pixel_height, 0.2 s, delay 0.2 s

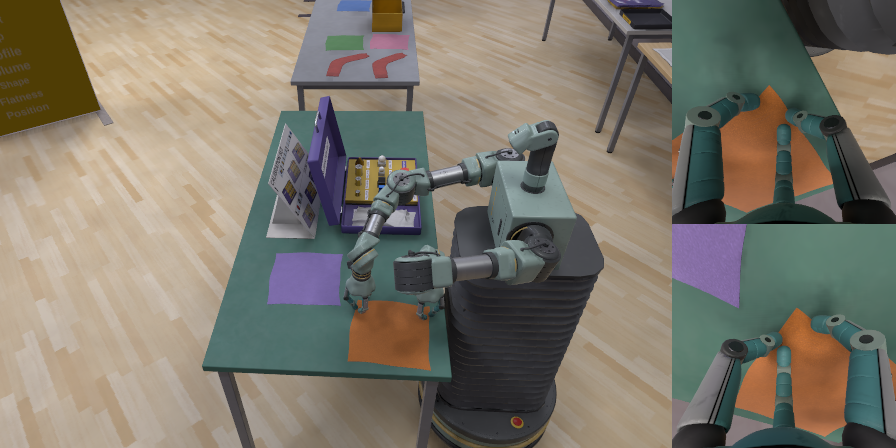R 30 1337 1112, -5 100 -2, 99 5 -15, 29, tips 0 -11 147, 40 18 146, -11 6 147. L 252 1338 1079, 5 100 -3, 99 -5 -16, 29, tips 0 11 147, 37 -17 146, -13 -8 147. Base. Camera 1354, -2 66 75, 100 4 0

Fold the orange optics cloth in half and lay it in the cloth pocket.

R359308014499500500480t500508500i498504501m508495500 L425314014499499500489t500492500i498496501m508505500 B500500500
